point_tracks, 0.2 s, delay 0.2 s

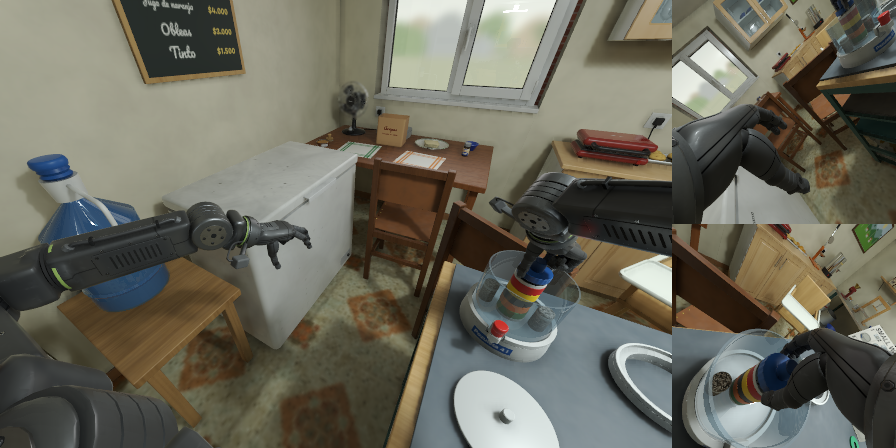R 397 91 495, 0 82 58, 95 -18 25, 52, tips 14 7 105, 20 72 105, 5 72 106, -8 34 50, -17 33 44. L -102 71 586, 25 67 70, -77 58 -28, 72, tips 12 3 104, 20 -81 105, 5 -82 105, -9 -34 55, -18 -33 50. Base. Head 30 35. Camera 557, 0 -81 -58
0: (566.5, 218.8, 0.426)
1: (520.4, 272.7, 0.487)
2: (547.8, 264.7, 0.504)
3: (0.014, 0.007, 0.105)
4: (0.020, 0.072, 0.105)
5: (0.005, 0.072, 0.106)
6: (-0.008, 0.034, 0.050)
7: (-0.017, 0.033, 0.044)
10: (269.8, 218.2, 0.502)
11: (275.4, 265.2, 0.574)
12: (307.4, 241.4, 0.599)
13: (0.012, 0.003, 0.104)
14: (0.020, -0.081, 0.105)
15: (0.005, -0.082, 0.105)
16: (-0.009, -0.034, 0.055)
17: (-0.018, -0.033, 0.050)
base: (0.000, 0.000, 0.000)
head: (0.520, 0.618)

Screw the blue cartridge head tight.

0: (567.1, 218.0, 0.425)
1: (541.1, 283.0, 0.463)
2: (528.7, 255.0, 0.525)
3: (0.014, 0.003, 0.105)
4: (0.020, 0.076, 0.105)
5: (0.005, 0.076, 0.106)
6: (-0.008, 0.033, 0.052)
7: (-0.018, 0.033, 0.048)
10: (269.8, 218.2, 0.501)
11: (275.4, 265.2, 0.573)
12: (307.4, 241.4, 0.598)
head: (0.519, 0.619)
